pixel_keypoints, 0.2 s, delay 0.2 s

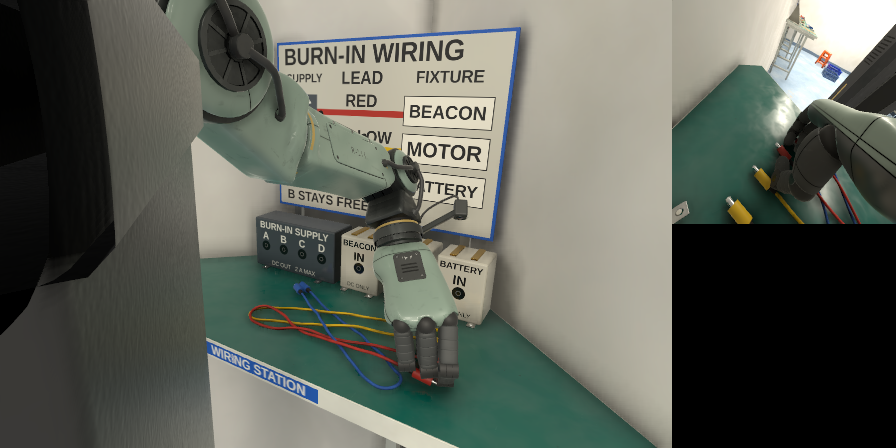R 128 186 540, 16 95 28, 1 28 -96, 11, tips 22 35 128, 23 78 130, 8 52 90, -14 48 80. Base. Camera 327, 2 -96 -28

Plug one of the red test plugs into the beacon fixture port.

R585589500593708493597725506t500505500i501494500m500500500r500500500
